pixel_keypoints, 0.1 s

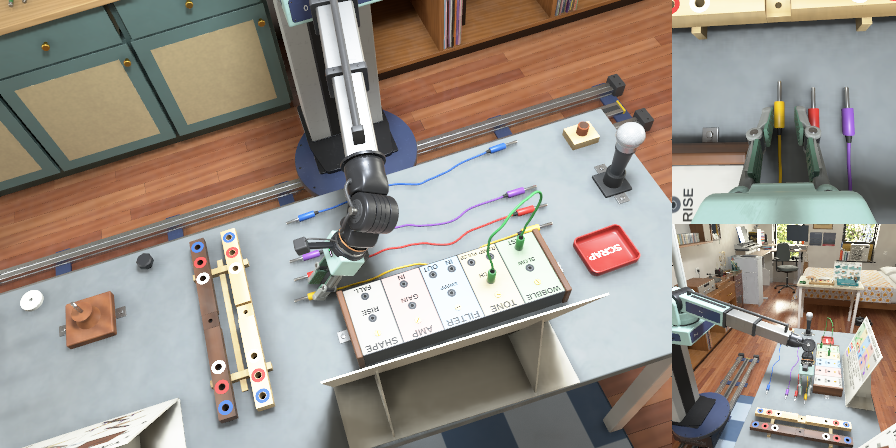R -35 124 1223, -43 63 65, -27 -78 57, 27. Base. Camera 1903, -14 -54 -83

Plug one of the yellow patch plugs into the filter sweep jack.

R508540506485605508480579505 B500500500
